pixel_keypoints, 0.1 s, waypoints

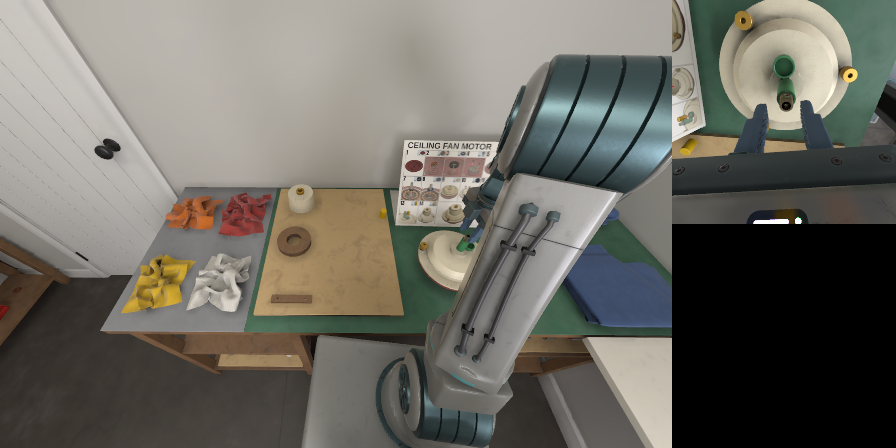R 364 23 678, 0 64 77, 17 76 -63, 33. Base. Camera 716, 0 -64 -77

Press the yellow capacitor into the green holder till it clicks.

R644447496619485496629507496 B500500500
